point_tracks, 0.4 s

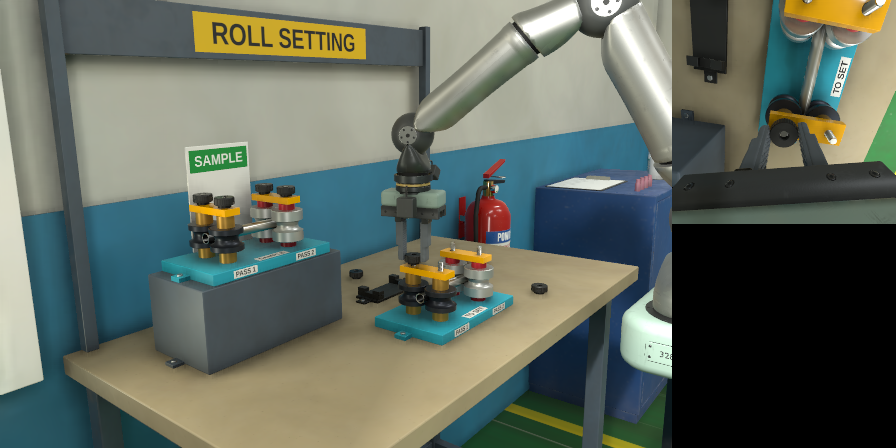R 146 56 1124, 3 98 21, 89 7 -46, 33. Base. Camera 1272, -3 -98 -20
0: (412.1, 189.6, 1.099)
1: (399.4, 251.5, 1.136)
2: (426.0, 254.1, 1.112)
base: (0.000, 0.000, 0.000)

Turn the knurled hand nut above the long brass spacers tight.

0: (412.1, 189.5, 1.100)
1: (404.4, 248.8, 1.156)
2: (421.0, 257.0, 1.093)
